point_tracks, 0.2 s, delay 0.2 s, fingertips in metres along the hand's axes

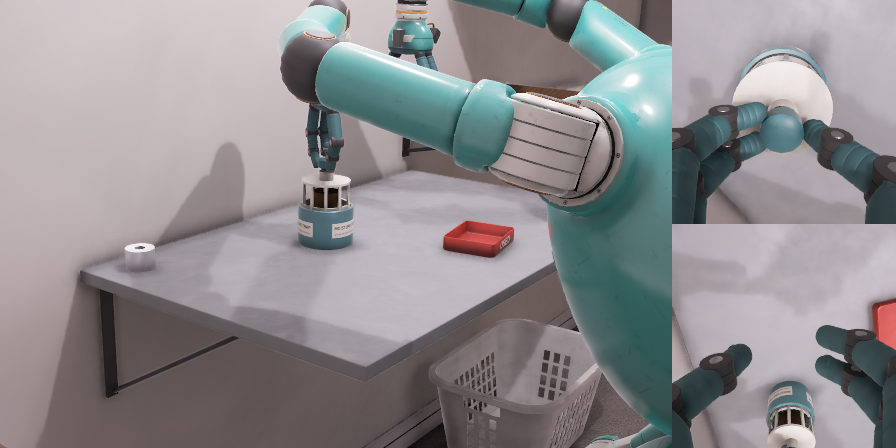R 133 -229 1701, -2 96 28, 77 19 -60, 43, tips 0 -31 145, 12 29 146, -12 29 146. L -16 -108 1546, -1 96 28, 33 27 -90, 23, tips 0 21 145, 12 -19 146, -12 -19 146. Base. Camera 1206, 2 -96 -28
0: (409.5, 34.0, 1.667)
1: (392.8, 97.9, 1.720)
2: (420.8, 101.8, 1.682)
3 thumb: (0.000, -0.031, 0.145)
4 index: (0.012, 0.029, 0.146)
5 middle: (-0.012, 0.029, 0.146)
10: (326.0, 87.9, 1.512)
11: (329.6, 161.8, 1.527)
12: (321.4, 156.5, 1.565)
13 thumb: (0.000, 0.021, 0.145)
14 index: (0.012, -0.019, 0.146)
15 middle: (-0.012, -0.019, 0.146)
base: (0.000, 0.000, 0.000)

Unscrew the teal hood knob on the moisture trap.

0: (409.5, 34.1, 1.668)
1: (392.7, 98.0, 1.720)
2: (420.8, 101.9, 1.682)
4 index: (0.012, 0.030, 0.146)
5 middle: (-0.012, 0.030, 0.146)
10: (326.4, 89.5, 1.514)
11: (332.5, 161.1, 1.544)
12: (319.3, 160.0, 1.552)
13 thumb: (0.000, -0.005, 0.133)
14 index: (0.012, 0.000, 0.139)
15 middle: (-0.012, 0.001, 0.138)
